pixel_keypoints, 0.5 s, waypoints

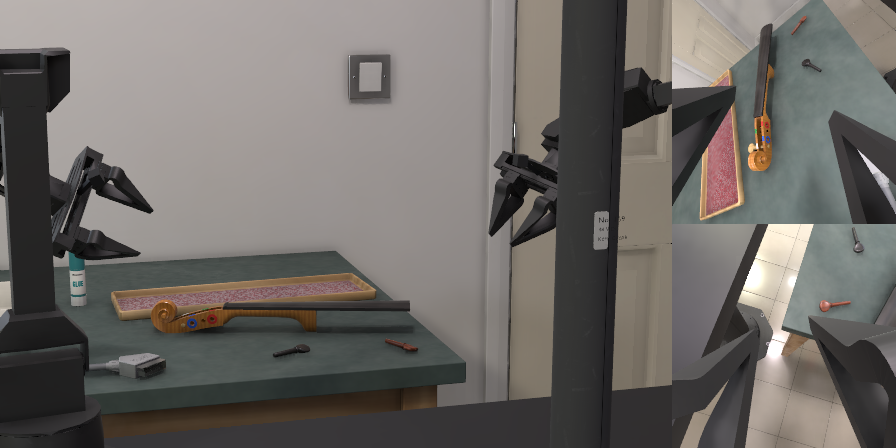R 229 14 1485, -58 80 -14, -65 -36 67, 36. L -262 8 1454, 81 42 41, -15 83 -54, 66. Camera 461, -1 -98 -18

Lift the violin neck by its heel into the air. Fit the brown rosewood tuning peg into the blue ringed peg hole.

R675437490661571510623548496 L283458551335573555373500521
